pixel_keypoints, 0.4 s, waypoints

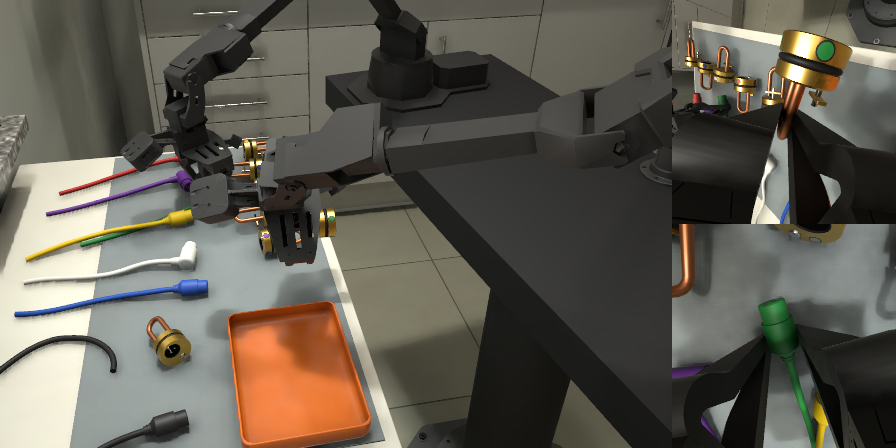R -197 -43 1051, 9 81 58, 58 43 -69, 21. L -56 -2 851, -7 29 96, 12 95 -28, 6. Camera 566, 1 -83 -56

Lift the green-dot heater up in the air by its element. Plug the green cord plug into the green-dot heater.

R358324475389404487400417490 L507393493469467478466444477
